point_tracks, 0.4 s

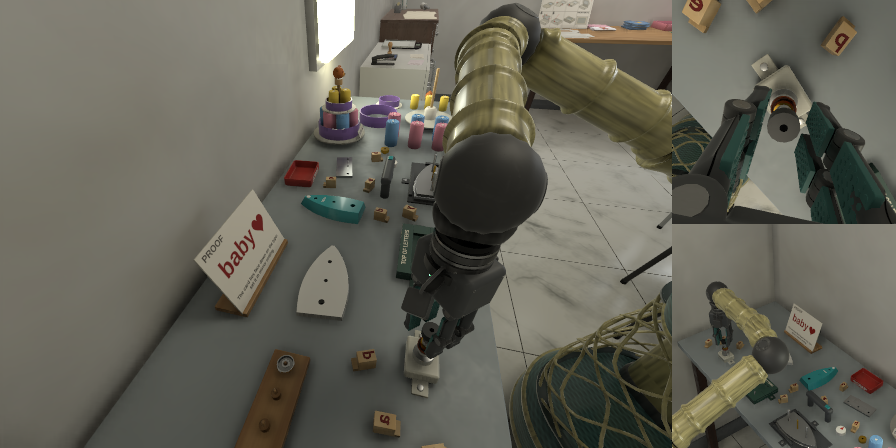R 133 141 413, 1 76 65, -44 -58 69, 33. Camera 1279, -2 -76 -65
0: (453.5, 267.7, 0.335)
1: (445.5, 342.7, 0.394)
2: (419.6, 311.0, 0.431)

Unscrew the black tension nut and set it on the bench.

0: (453.0, 268.9, 0.335)
1: (428.4, 344.4, 0.394)
2: (434.7, 311.5, 0.431)
